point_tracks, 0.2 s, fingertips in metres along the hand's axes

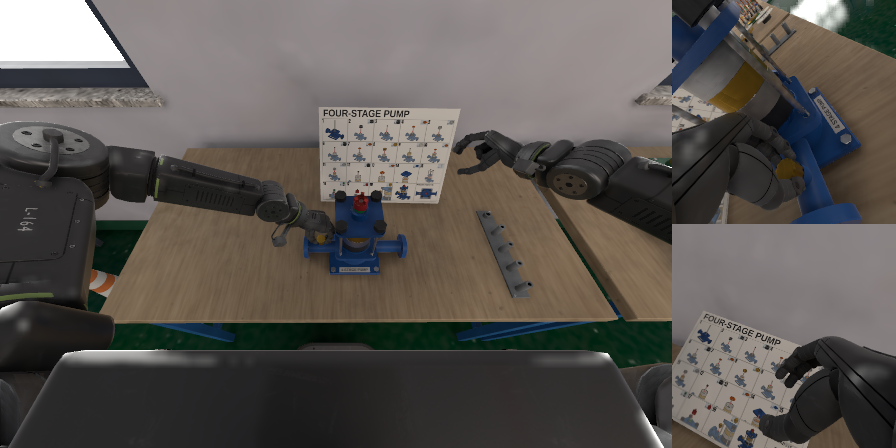R 282 -144 505, -50 19 85, 0 -98 22, 38, tips 13 14 104, 20 65 105, 5 64 105, -8 34 55, -17 33 50. L -44 44 632, -1 54 84, -99 13 -9, 17, tips 15 -26 104, 20 -55 105, 4 -56 105, -8 -34 52, -17 -33 47. Base. Head 0 57. Camera 1440, 0 -54 -84
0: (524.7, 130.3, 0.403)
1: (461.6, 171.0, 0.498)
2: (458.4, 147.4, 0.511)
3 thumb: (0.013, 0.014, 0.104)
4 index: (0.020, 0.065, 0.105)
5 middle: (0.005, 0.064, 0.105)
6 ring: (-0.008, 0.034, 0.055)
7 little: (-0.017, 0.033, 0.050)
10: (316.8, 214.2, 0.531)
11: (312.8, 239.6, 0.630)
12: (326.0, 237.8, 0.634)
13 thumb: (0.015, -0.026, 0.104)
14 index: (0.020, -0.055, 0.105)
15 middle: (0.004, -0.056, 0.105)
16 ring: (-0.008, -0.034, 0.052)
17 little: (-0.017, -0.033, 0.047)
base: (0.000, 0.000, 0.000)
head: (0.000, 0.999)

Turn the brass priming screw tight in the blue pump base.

0: (524.5, 130.4, 0.403)
1: (461.4, 171.1, 0.498)
2: (458.2, 147.4, 0.510)
3 thumb: (0.013, 0.013, 0.104)
6 ring: (-0.008, 0.035, 0.055)
10: (316.7, 213.2, 0.530)
11: (315.7, 236.7, 0.633)
12: (323.3, 238.8, 0.629)
13 thumb: (0.013, -0.043, 0.097)
14 index: (0.018, -0.045, 0.102)
15 middle: (0.005, -0.046, 0.101)
16 ring: (-0.008, -0.034, 0.050)
17 little: (-0.017, -0.033, 0.045)
